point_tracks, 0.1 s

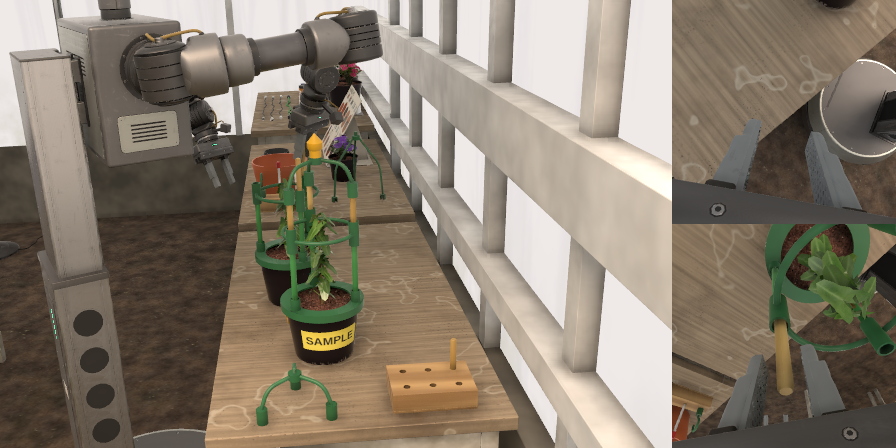R -83 -175 1817, -22 85 48, -53 30 -79, 30. L -323 -122 2112, 37 93 -6, -73 26 -63, 40. Base. Camera 805, -4 -94 -34
0: (311.2, 107.8, 1.760)
1: (307.1, 150.4, 1.837)
2: (295.7, 155.0, 1.798)
10: (208.1, 142.4, 2.119)
11: (214.5, 183.0, 2.093)
12: (231.7, 178.4, 2.131)
base: (0.000, 0.000, 0.000)

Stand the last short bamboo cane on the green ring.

0: (313.9, 98.2, 1.747)
1: (310.3, 141.2, 1.826)
2: (297.5, 146.1, 1.782)
10: (208.1, 142.5, 2.119)
11: (214.5, 183.0, 2.093)
12: (231.7, 178.5, 2.131)
